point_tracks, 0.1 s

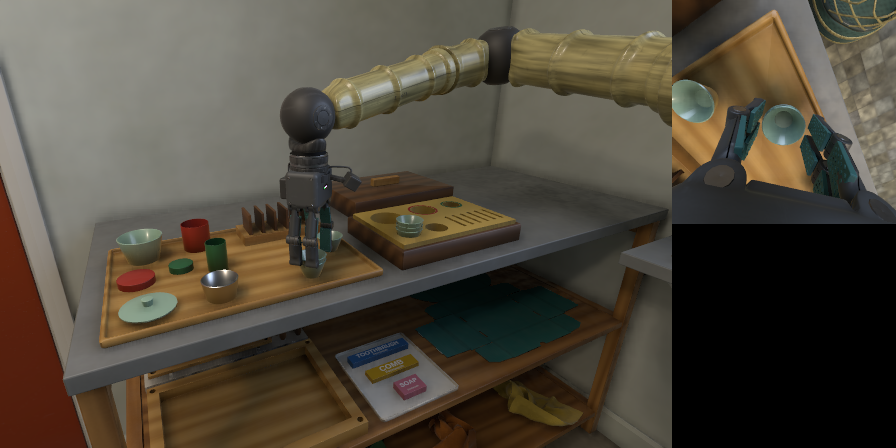R -44 45 699, 0 94 35, -31 34 -89, 59. Camera 349, -1 -93 -36
0: (308.7, 183.1, 0.657)
1: (318.2, 240.0, 0.734)
2: (302.1, 257.3, 0.664)

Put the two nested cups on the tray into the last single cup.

0: (308.8, 184.9, 0.658)
1: (318.2, 241.5, 0.736)
2: (302.2, 259.0, 0.666)
